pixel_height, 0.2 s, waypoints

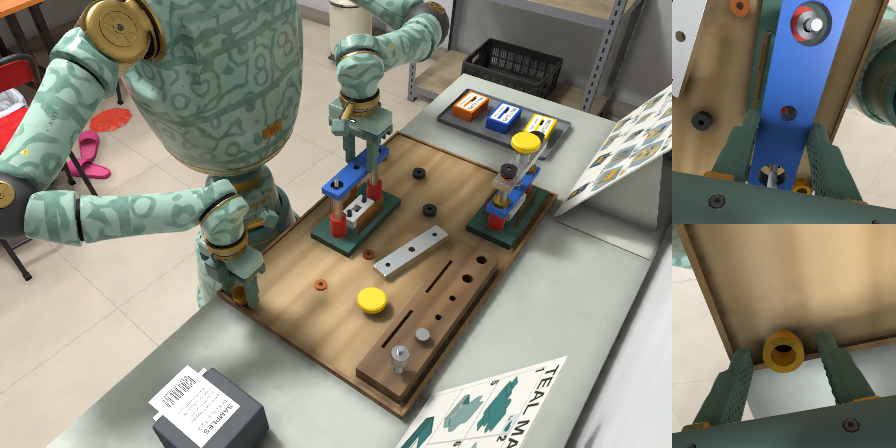R -202 787 615, 0 100 0, 80 0 -61, 54. L 25 662 828, 1 100 0, -79 1 61, 39. Base. Camera 822, -3 71 70, 100 4 0

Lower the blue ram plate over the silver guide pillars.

R239290035 L360161155500500500490 B500500500
